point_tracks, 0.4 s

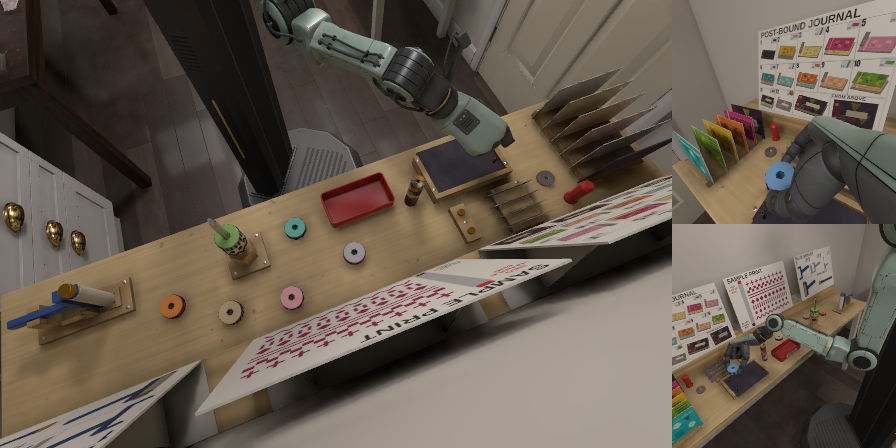R 337 -202 720, 55 -9 83, 60 74 -32, 28, tips 20 23 149, 19 87 150, 8 54 76, -14 51 68. Base. Camera 740, -4 -36 -93
0: (480.2, 120.7, 0.621)
1: (482.8, 122.4, 0.728)
2: (499.3, 136.9, 0.713)
3: (0.020, 0.023, 0.149)
4: (0.019, 0.087, 0.150)
5: (0.008, 0.054, 0.076)
6: (-0.014, 0.051, 0.068)
base: (0.000, 0.000, 0.000)

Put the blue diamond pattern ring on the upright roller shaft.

0: (433.7, 118.0, 0.589)
1: (454.2, 129.5, 0.687)
2: (461.8, 142.1, 0.675)
3: (0.021, 0.042, 0.145)
4: (0.023, 0.068, 0.146)
6: (-0.014, 0.052, 0.068)
